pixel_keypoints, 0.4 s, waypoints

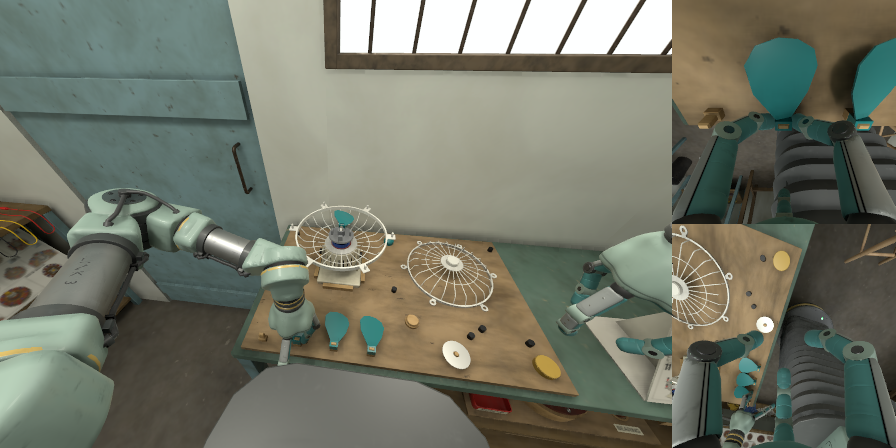R 358 137 312, 1 76 65, -34 61 -72, 54, tips 0 -35 146, 31 18 146, -31 18 147. L -93 275 525, -1 83 56, 92 -21 33, 81, tips 0 17 146, 15 -10 146, -95 -55 130. Base. Camera 594, 0 -77 -64

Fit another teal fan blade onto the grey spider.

R837563499741609504769688493t500500500i501500500m500500500 L451609437475649449439675443t500495498i493506496m500500500 B500500500
